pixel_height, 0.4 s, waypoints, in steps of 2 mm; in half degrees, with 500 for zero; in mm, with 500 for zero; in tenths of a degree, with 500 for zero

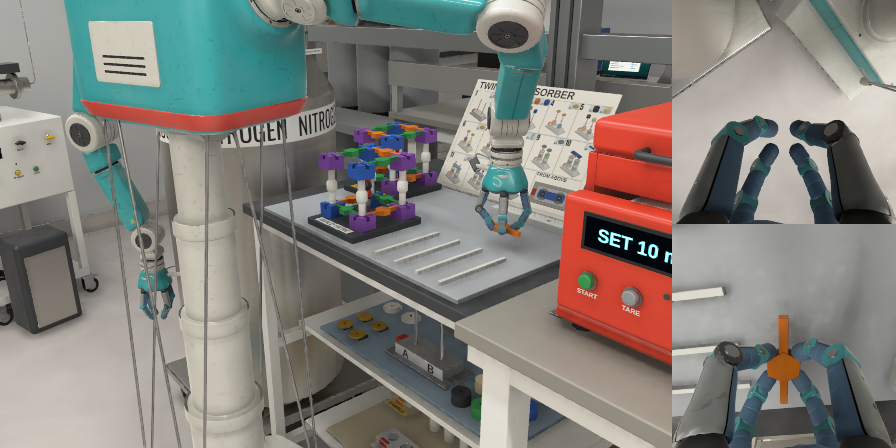R 312 447 1201, 0 100 0, 96 0 -28, 25, tips 0 -19 122, 19 0 122, 0 19 122, -19 0 122. L -489 769 1508, 0 100 0, 76 0 -64, 20, tips 0 17 123, 17 0 123, 0 -17 123, -17 0 123. Base. Camera 1361, -1 34 94, 100 4 0

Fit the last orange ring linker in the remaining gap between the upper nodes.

R479175506500498500486t500517491i474500485m500475486r525500486 L158312296500500500499t500500500i500500500m500500500r500500500 B500500500
